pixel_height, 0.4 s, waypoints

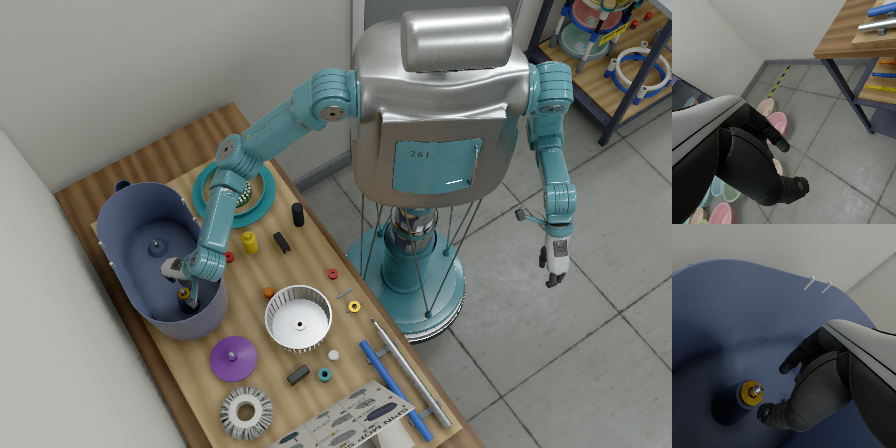R -422 1625 670, -2 100 -1, -89 -1 45, 27, tips 15 18 124, 15 76 126, 6 44 74. L 501 1587 677, 0 100 0, -17 0 99, 22, tips 15 -21 124, 15 -72 125, 6 -43 74. Base. Camera 1775, -1 89 46, 100 2 0

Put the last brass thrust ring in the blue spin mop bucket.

R199263231500456499501t499500500i500500500m500500499 L545273188500501500500t500500500i500500500m500500500 B500500500
